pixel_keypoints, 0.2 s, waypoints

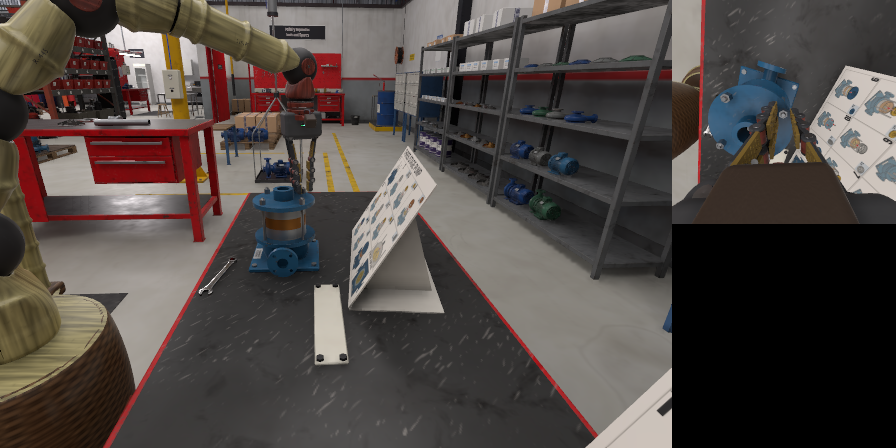R -84 -103 956, 0 93 37, 92 -14 36, 20. Camera 435, 1 -93 -36

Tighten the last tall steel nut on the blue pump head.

R465369499462440503470439495
